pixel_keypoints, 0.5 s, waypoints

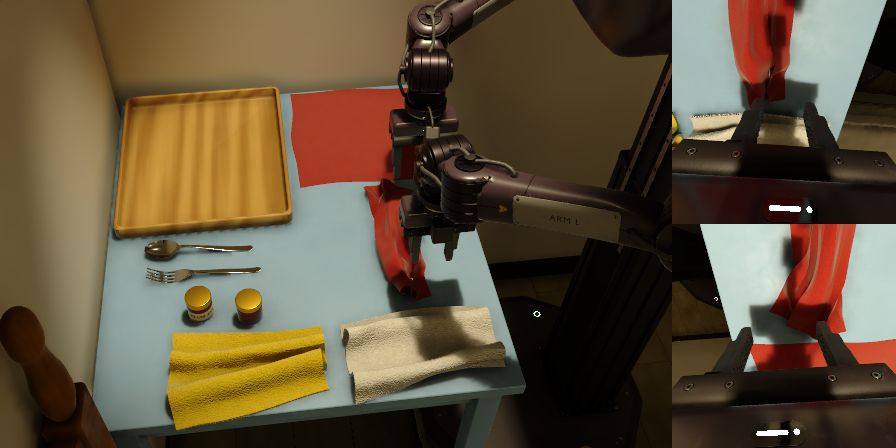R 150 -100 1355, 1 70 71, -99 9 -8, 72. L 155 48 1223, 0 66 75, 99 -9 8, 45. Base. Camera 1039, 0 -66 -75

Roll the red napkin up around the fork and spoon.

R593344490609417495563423495 L608458501618531501579537501 B500500500
